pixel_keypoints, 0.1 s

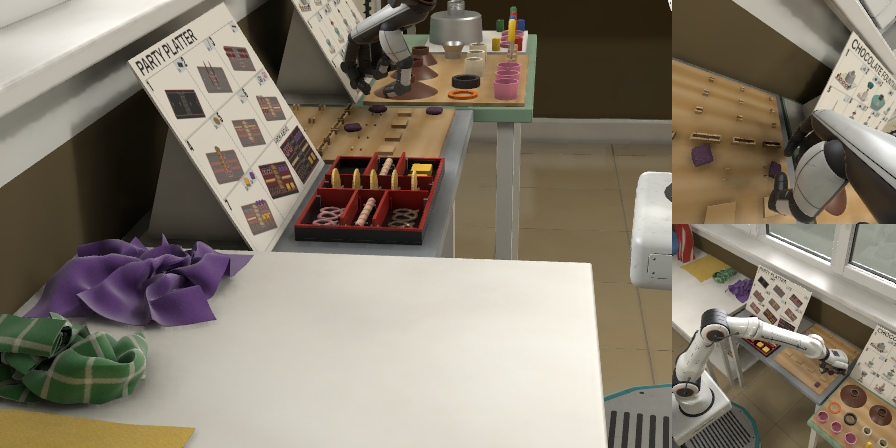R 78 -236 2023, 4 93 36, -75 -21 63, 17, tips 24 39 155, 24 93 156, 9 62 105, -14 57 94, -31 56 84. Base. Camera 1266, -4 -93 -35

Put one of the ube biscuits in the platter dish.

R540230504549328504534323504t500500500i500500500m500500500r500500500l501500500
